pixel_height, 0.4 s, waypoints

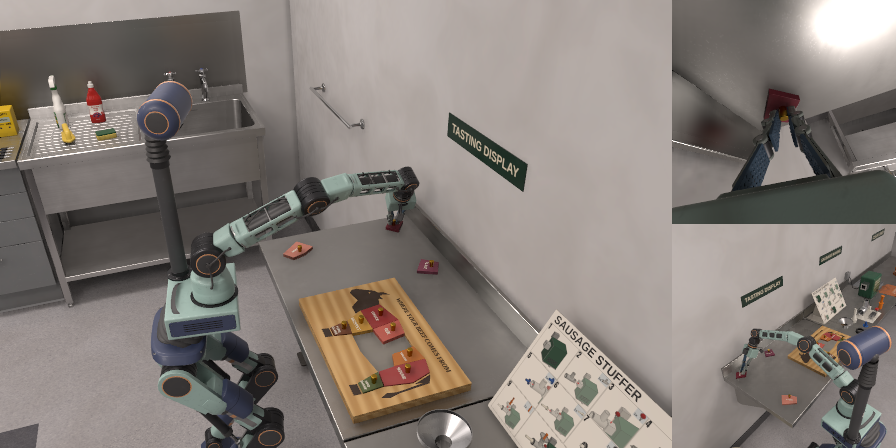R 190 1098 1900, -8 84 53, -99 0 -15, 15. Base. Camera 1142, -1 50 86, 100 2 0

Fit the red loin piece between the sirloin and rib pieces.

R393209103499519501493 B500500500
